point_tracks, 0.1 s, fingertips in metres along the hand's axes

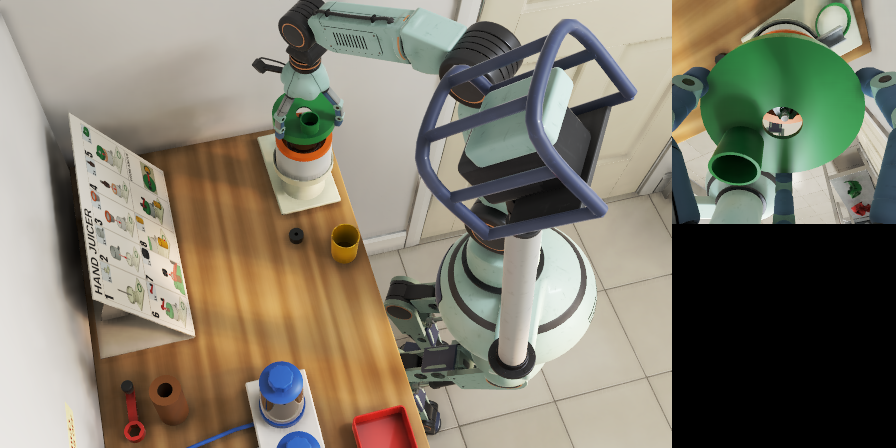R -64 -224 1644, -4 51 86, 68 -61 40, 121, tips 0 -69 147, 59 34 147, -59 34 147. Base. Camera 1570, 4 -51 -86
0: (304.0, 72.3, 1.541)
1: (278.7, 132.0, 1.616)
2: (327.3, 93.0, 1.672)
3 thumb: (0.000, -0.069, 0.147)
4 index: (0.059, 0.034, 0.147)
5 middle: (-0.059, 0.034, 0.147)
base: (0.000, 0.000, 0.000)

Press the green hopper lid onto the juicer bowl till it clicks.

0: (304.0, 72.6, 1.542)
1: (281.4, 130.3, 1.620)
2: (324.8, 95.2, 1.670)
3 thumb: (0.000, -0.041, 0.148)
4 index: (0.022, 0.011, 0.145)
5 middle: (-0.022, 0.013, 0.145)
